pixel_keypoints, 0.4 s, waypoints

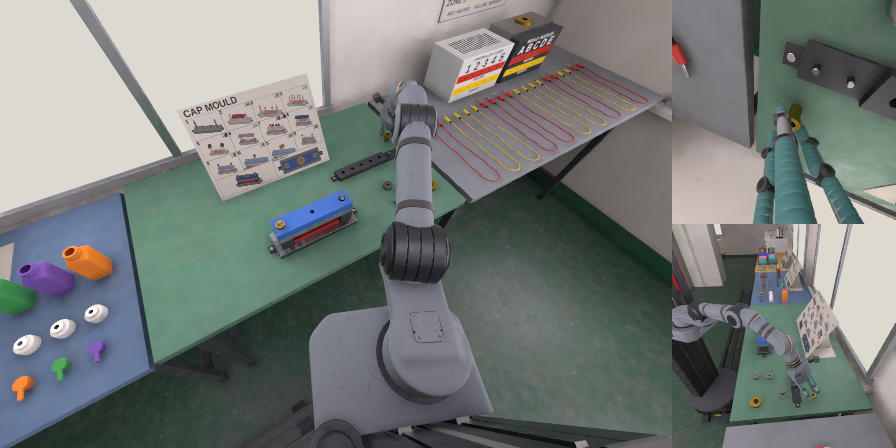R 206 -367 1074, 4 1 100, -6 100 0, 32. Base. Head -8 57. Camera 744, 0 -55 -84

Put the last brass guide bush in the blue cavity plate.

R559341448551351454551367454
